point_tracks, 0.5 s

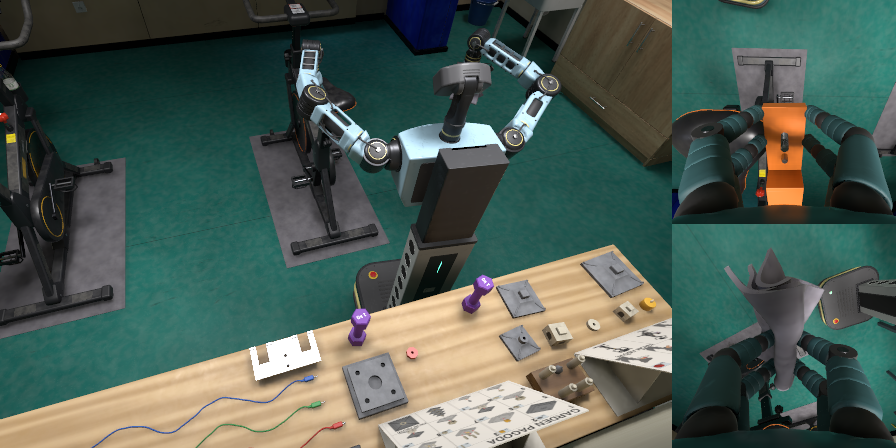R 529 -556 1667, -4 62 78, -17 77 -62, 8, tips 19 -11 130, 19 13 132, -19 11 132, -19 -12 130. L -102 -523 1674, -4 62 78, -95 23 -23, 39, tips 19 28 131, 19 -27 130, -19 -27 131, -19 28 131. Base. Camera 1206, 4 -62 -78
0: (469.6, 63.8, 1.574)
1: (460.8, 88.8, 1.676)
2: (461.0, 92.5, 1.659)
3: (0.019, -0.011, 0.130)
4: (0.019, 0.013, 0.132)
5: (-0.019, 0.011, 0.132)
6: (-0.019, -0.012, 0.130)
10: (310.6, 72.9, 1.580)
11: (304.1, 100.1, 1.667)
12: (317.5, 97.9, 1.681)
13: (0.019, 0.028, 0.131)
14: (0.019, -0.027, 0.130)
15: (-0.019, -0.027, 0.131)
16: (-0.019, 0.028, 0.131)
base: (0.000, 0.000, 0.000)

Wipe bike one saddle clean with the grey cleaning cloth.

0: (470.5, 63.9, 1.572)
1: (461.5, 89.4, 1.672)
2: (461.7, 92.1, 1.659)
3: (0.019, -0.001, 0.127)
4: (0.019, -0.005, 0.123)
5: (-0.019, -0.008, 0.123)
6: (-0.019, 0.003, 0.124)
10: (311.3, 72.4, 1.576)
11: (306.4, 99.3, 1.665)
12: (316.3, 97.7, 1.675)
13: (0.019, 0.009, 0.125)
14: (0.019, 0.005, 0.117)
15: (-0.019, 0.007, 0.115)
16: (-0.019, -0.007, 0.114)
